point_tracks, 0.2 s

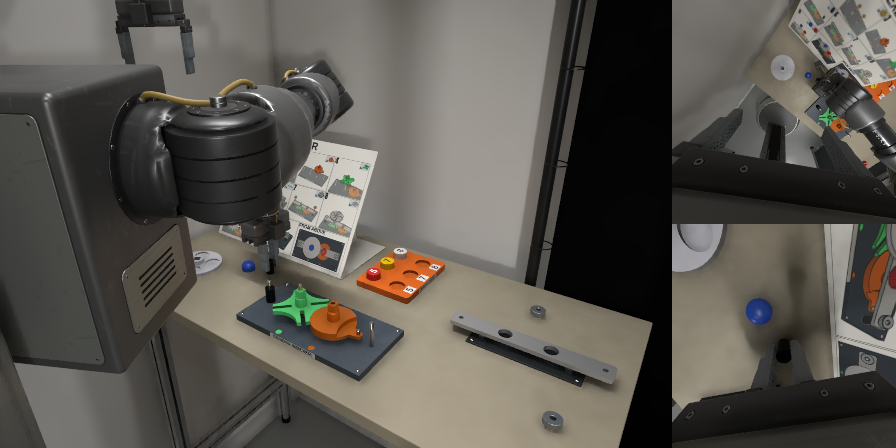R -155 92 1134, 2 91 42, 60 -35 72, 19. L -337 -300 933, 2 91 42, 99 5 -16, 110. Base. Camera 586, -2 -91 -42
0: (264.2, 215.3, 1.084)
1: (262.8, 265.7, 1.121)
2: (274.4, 259.0, 1.148)
10: (147.6, -2.6, 0.882)
11: (191.1, 66.3, 0.922)
12: (128.1, 66.4, 0.943)
base: (0.000, 0.000, 0.000)

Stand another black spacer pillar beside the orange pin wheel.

0: (264.1, 212.0, 1.079)
1: (265.5, 261.0, 1.123)
2: (271.5, 257.5, 1.137)
10: (147.6, -2.7, 0.881)
11: (191.1, 66.2, 0.922)
12: (128.2, 66.4, 0.943)
